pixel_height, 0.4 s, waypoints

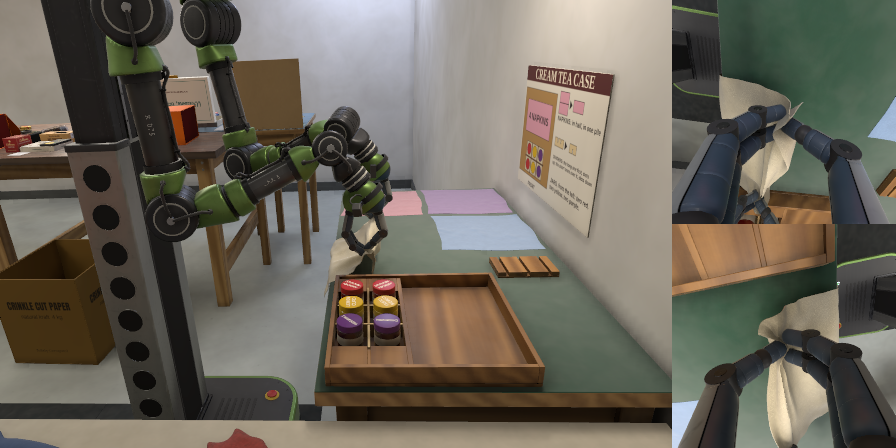R 45 420 949, -1 100 -1, -99 -1 14, 0, tips 0 -6 142, 12 7 144, -12 6 144. L 76 399 1129, -1 100 0, 100 1 1, 0, tips 0 4 141, 12 -6 144, -12 -7 145. Base. Camera 487, -2 35 93, 100 5 0

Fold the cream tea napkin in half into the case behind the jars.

R379254047501502499500t500513493i500491495m500489495 L387222058500498499500t500487493i500511495m500512495 B500500500
